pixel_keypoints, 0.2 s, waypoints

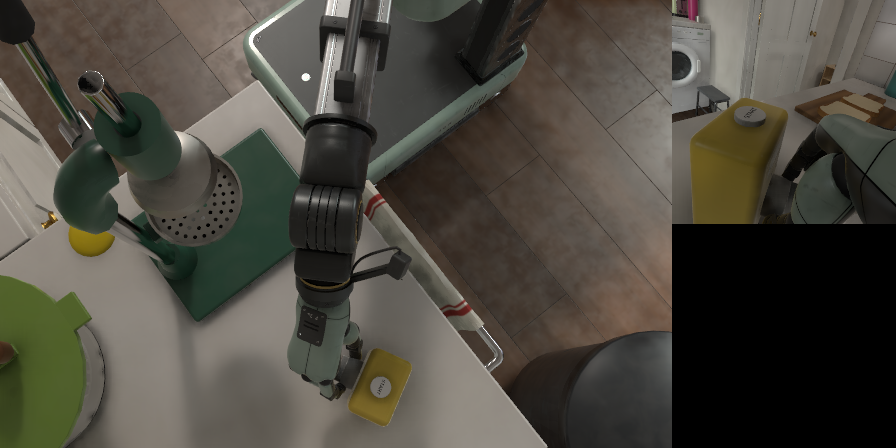R 13 184 870, 29 46 84, -44 84 -31, 16, tips 15 25 124, 15 69 125, 7 44 68, -10 40 60. Camera 1835, -1 -20 -98

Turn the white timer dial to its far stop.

R461735493513707491506729507t501513497i501488498m500500497r500501497
